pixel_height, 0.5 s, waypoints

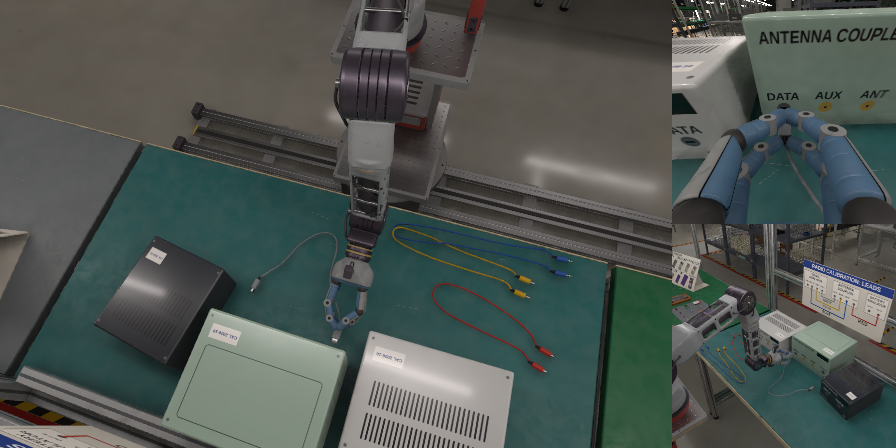R -50 1022 212, -29 36 -89, -95 0 31, 0, tips 18 -3 146, 18 6 147, -18 10 147, -18 -9 147. Base. Camera 1092, -5 91 41, 100 6 0

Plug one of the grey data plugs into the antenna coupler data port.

R339323070500501500500t500534474i500451456m500452460r500548459 B500500500
